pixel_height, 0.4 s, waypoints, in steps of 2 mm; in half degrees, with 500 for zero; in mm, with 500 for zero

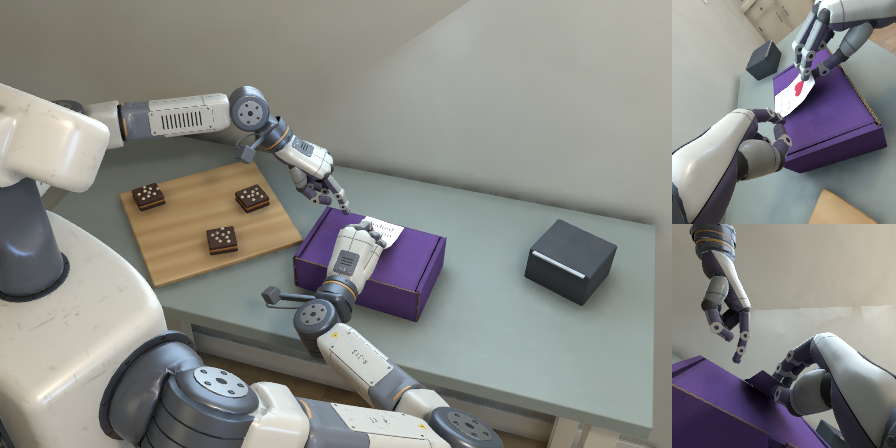R 41 901 990, 34 49 80, 19 -87 45, 0, tips 15 39 124, 23 53 125, 7 52 124, -10 41 61, -21 40 55. L -49 912 1106, 7 100 -1, -98 7 19, 0, tips 32 -78 95, 29 -110 121, 5 -40 64, -10 -38 59, -22 -38 54. Camera 1835, -1 66 75, 100 1 0

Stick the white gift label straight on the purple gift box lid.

R361249460t500502499i500500500m500499500r500500500l500500500 L314203462500500500500t500500500i500500500m500500500r500500500l500500500
